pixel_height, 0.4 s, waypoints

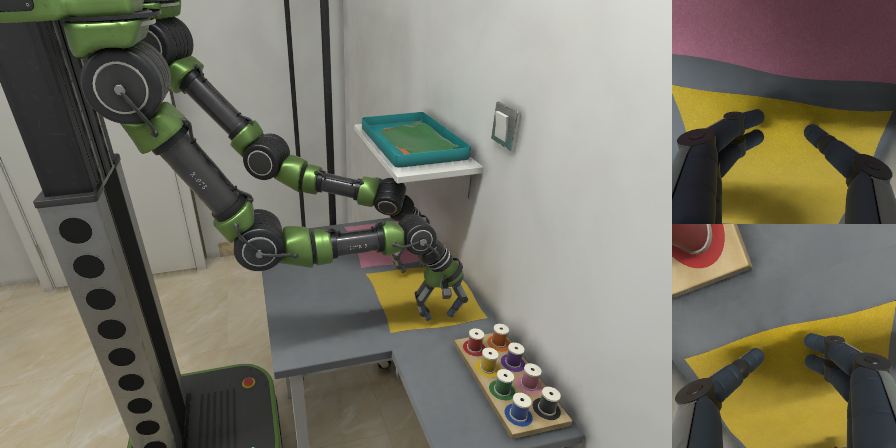R 231 745 854, -1 100 0, -100 -1 1, 40, tips 0 -29 145, 12 28 147, -12 28 146. L 192 744 1059, 0 100 0, 98 0 21, 40, tips 0 29 145, 12 -28 147, -12 -28 147. Base. Camera 777, -2 50 87, 100 3 0

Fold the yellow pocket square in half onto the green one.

R438311029500500500497t500503500i500497500m500498500 L410264030500501499494t500496499i500504499m500504499 B500499500
